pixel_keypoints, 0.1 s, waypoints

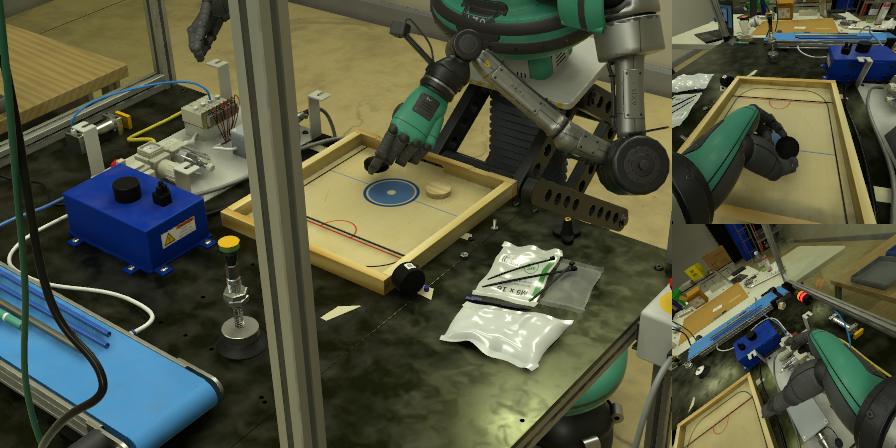R -169 -300 1781, 18 90 -40, -98 21 4, 96, tips 15 -12 123, 21 106 124, 4 106 125, -13 107 122, -28 104 102. L 67 -103 1748, -49 66 57, 26 -52 82, 22, tips 16 -21 124, 15 -72 125, 6 -44 67, -10 -41 59, -22 -41 53. Camera 1672, -6 -85 -53

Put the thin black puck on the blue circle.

R386140500 L595354489557428486553441492t500494499i501507499m500500500r500501500l500500500
